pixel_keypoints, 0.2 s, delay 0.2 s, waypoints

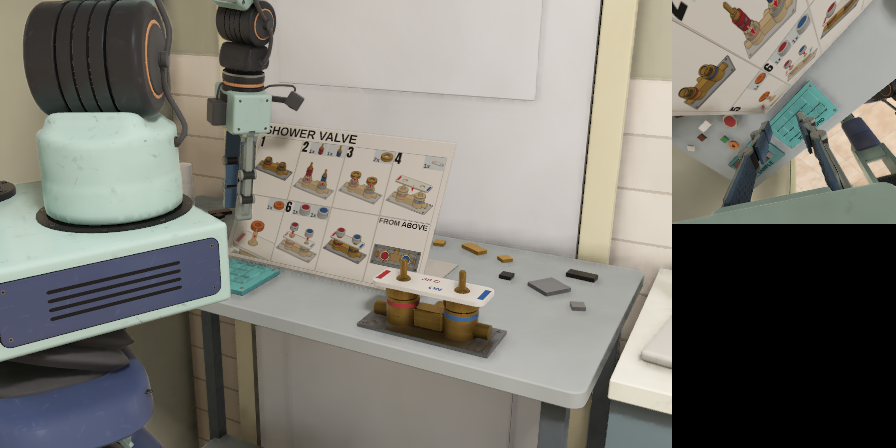R -158 -37 1184, -9 93 37, 45 37 -82, 46. Base. Camera 450, -1 -95 -31

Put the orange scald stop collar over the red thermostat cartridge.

R361348554353446546372461554 B500500500
